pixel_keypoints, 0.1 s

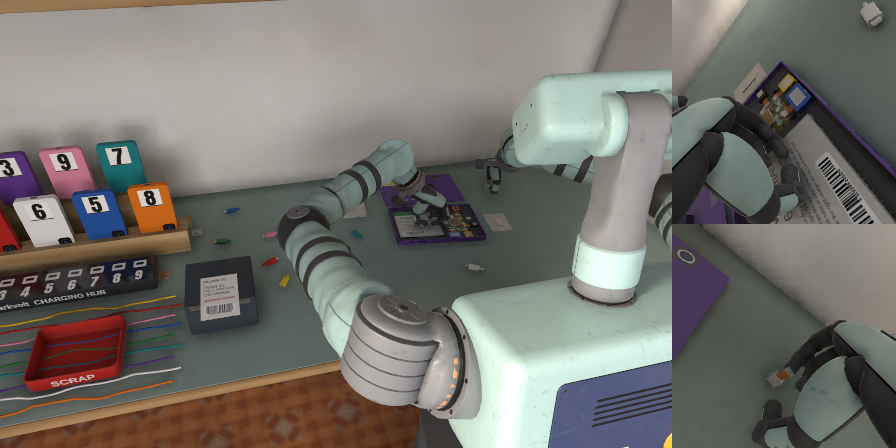R 391 -94 1180, -1 77 64, 11 -63 77, 16, tips 14 19 90, 14 60 92, 5 36 62. L 213 5 1070, -1 77 63, -100 5 -8, 1, tips 14 -29 90, 15 -49 91, 5 -36 60. Base. Camera 683, 1 -77 -63

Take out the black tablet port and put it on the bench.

R663383497653453495651438500t500500500i500500500m500500500 L599438501585503501596502501t500500501i500500500m500500500 B500500500
